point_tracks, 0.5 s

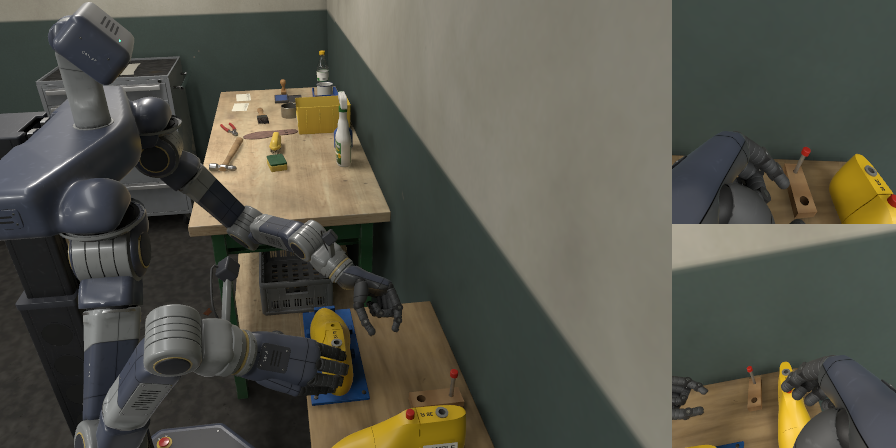R -40 199 791, 22 28 94, 96 13 -26, 81, tips 15 -2 124, 21 95 126, 4 95 125, -12 95 122, -27 93 108. L 92 203 1016, 18 91 -39, -98 12 -17, 18, tips 15 -24 124, 16 -71 125, 7 -43 74, -10 -40 66, -21 -39 60. Base. Camera 823, -2 -86 -51
0: (284.7, 349.1, 0.679)
1: (278.3, 346.4, 0.805)
2: (340.8, 359.7, 0.778)
3: (0.015, -0.002, 0.124)
4: (0.021, 0.095, 0.126)
5: (0.004, 0.095, 0.125)
6: (-0.012, 0.095, 0.122)
7: (-0.027, 0.093, 0.108)
10: (369.5, 268.8, 1.062)
11: (372.5, 327.7, 1.012)
12: (391.2, 324.8, 1.019)
13: (0.015, -0.024, 0.124)
14: (0.016, -0.071, 0.125)
15: (0.007, -0.043, 0.074)
16: (-0.010, -0.040, 0.066)
17: (-0.021, -0.039, 0.060)
base: (0.000, 0.000, 0.000)

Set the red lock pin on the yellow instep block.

0: (284.8, 349.2, 0.679)
1: (278.3, 346.5, 0.804)
2: (340.6, 359.7, 0.778)
5: (0.004, 0.094, 0.125)
7: (-0.028, 0.096, 0.106)
10: (397.6, 287.3, 1.030)
11: (419.1, 346.7, 0.988)
12: (434.8, 338.6, 1.007)
13: (0.015, -0.023, 0.124)
14: (0.015, -0.072, 0.125)
15: (0.007, -0.043, 0.073)
